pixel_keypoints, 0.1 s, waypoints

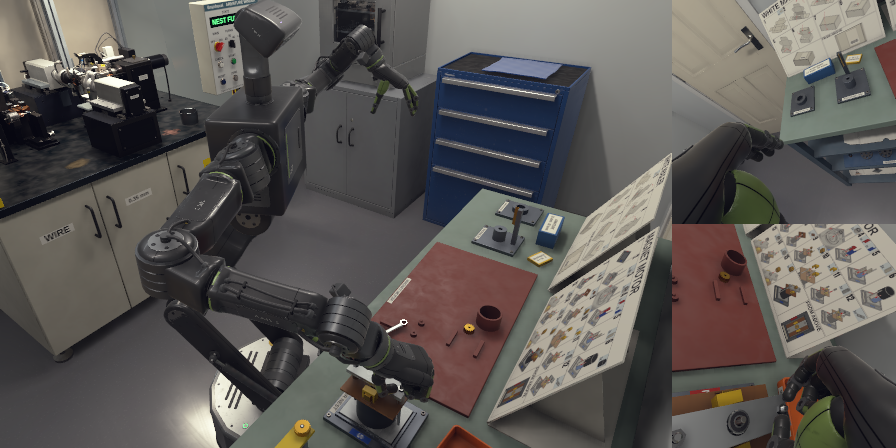R 111 284 795, 1 85 53, 97 -13 20, 6, tips 17 32 106, 18 62 108, 6 43 74, -10 41 66, -22 39 60. L 171 -338 1412, 1 85 53, -99 -7 13, 96, tips 15 12 123, 21 -106 124, 4 -106 125, -13 -107 122, -28 -104 102. Base. Camera 775, -1 -85 -53

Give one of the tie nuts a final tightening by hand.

R571673501558756494572742508t500500500i500500500m500501499r500500500l500500500 L558269500t500500500 B500500500
